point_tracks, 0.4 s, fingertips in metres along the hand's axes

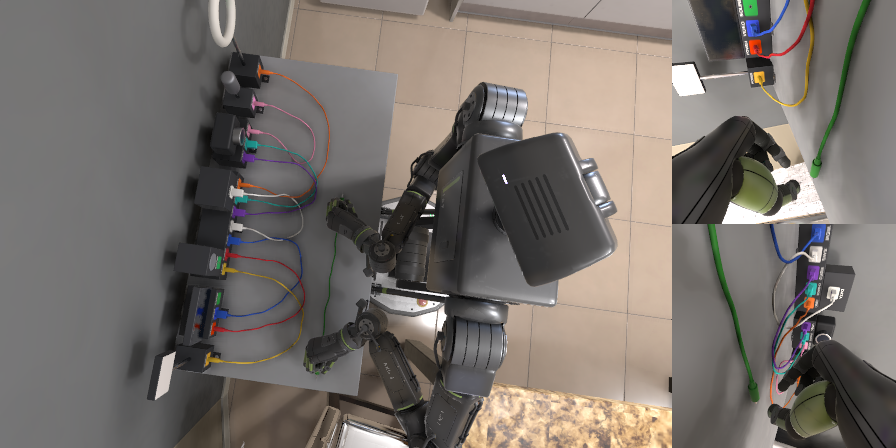R 15 -59 1107, 4 -72 69, -100 -8 -4, 8, tips 15 31 124, 15 63 125, 6 43 74, -10 41 66, -22 39 60. L -48 382 1042, -16 87 47, 98 17 2, 7, tips 15 -31 124, 16 -62 125, 6 -44 74, -10 -40 66, -21 -39 59. Base. Camera 1131, 1 -14 -99
0: (339.2, 233.7, 1.023)
1: (345.3, 202.5, 1.107)
2: (335.5, 201.6, 1.106)
3 thumb: (0.015, 0.031, 0.124)
4 index: (0.015, 0.063, 0.125)
5 middle: (0.006, 0.043, 0.074)
6 ring: (-0.010, 0.041, 0.066)
7 little: (-0.022, 0.039, 0.060)
10: (323.4, 334.1, 0.986)
11: (321.7, 368.4, 1.042)
12: (311.6, 366.7, 1.042)
13 thumb: (0.015, -0.031, 0.124)
14 index: (0.016, -0.062, 0.125)
15 middle: (0.006, -0.044, 0.074)
16 ring: (-0.010, -0.040, 0.066)
17 little: (-0.021, -0.039, 0.059)
base: (0.000, 0.000, 0.000)

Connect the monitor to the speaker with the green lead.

0: (338.8, 234.3, 1.030)
1: (345.1, 203.3, 1.114)
2: (335.5, 202.3, 1.113)
5 middle: (0.006, 0.044, 0.074)
7 little: (-0.021, 0.039, 0.060)
10: (323.1, 333.9, 0.993)
11: (321.7, 368.0, 1.049)
12: (311.7, 366.5, 1.049)
13 thumb: (0.016, -0.031, 0.124)
14 index: (0.015, -0.062, 0.125)
